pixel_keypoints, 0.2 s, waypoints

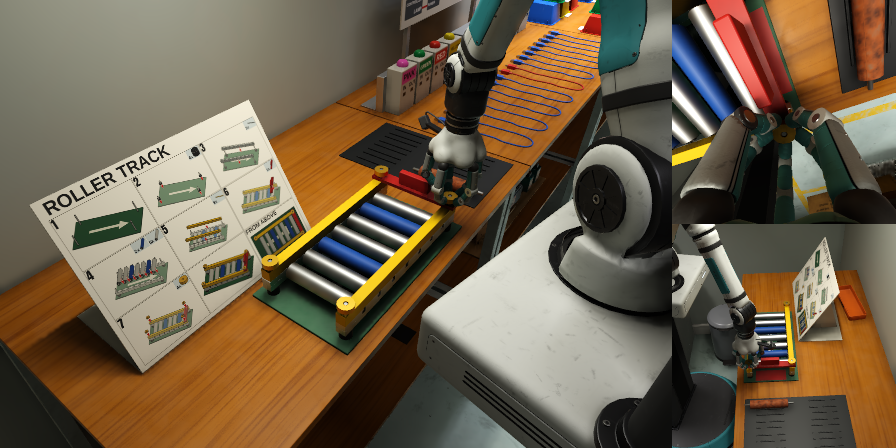R 228 -59 988, 1 78 63, 92 24 -31, 23, tips 0 -19 146, 17 -7 146, 13 14 146, -10 17 146, -16 -9 146. Base. Camera 662, -1 -78 -63

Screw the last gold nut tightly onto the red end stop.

R622377499605453496620458501t500515492i483510489m479488487r508480488l520505488 B500500500
